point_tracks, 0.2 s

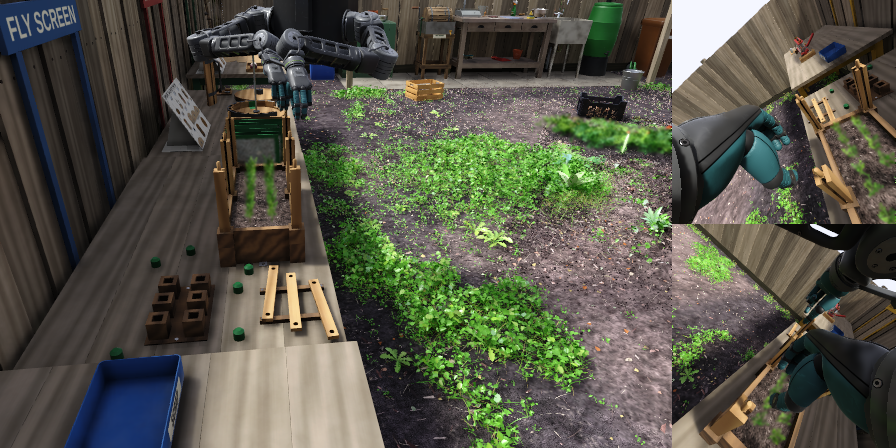R -189 -413 1650, 0 91 42, 36 39 -84, 39, tips 15 20 124, 24 74 125, 7 74 125, -10 40 66. L -117 -337 1456, 2 92 39, -34 -36 87, 40, tips 15 -19 124, 24 -74 125, 6 -74 125, -10 -40 66. Base. Camera 1481, 2 -88 -47
0: (279.0, 68.0, 1.600)
1: (278.3, 102.6, 1.675)
2: (282.9, 105.7, 1.625)
3: (0.015, 0.020, 0.124)
4: (0.024, 0.074, 0.125)
5: (0.007, 0.074, 0.125)
6: (-0.010, 0.040, 0.066)
10: (294.6, 72.0, 1.410)
11: (294.1, 111.4, 1.482)
12: (299.4, 114.5, 1.430)
13: (0.015, -0.019, 0.124)
14: (0.024, -0.074, 0.125)
15: (0.006, -0.074, 0.125)
16: (-0.010, -0.040, 0.066)
base: (0.000, 0.000, 0.000)

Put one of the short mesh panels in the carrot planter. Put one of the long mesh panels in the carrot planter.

0: (278.9, 68.0, 1.600)
1: (278.3, 102.6, 1.675)
2: (282.8, 105.7, 1.625)
10: (294.6, 71.9, 1.410)
11: (294.0, 111.4, 1.482)
12: (299.3, 114.4, 1.430)
13: (0.015, -0.020, 0.124)
base: (-0.055, -0.030, -0.035)
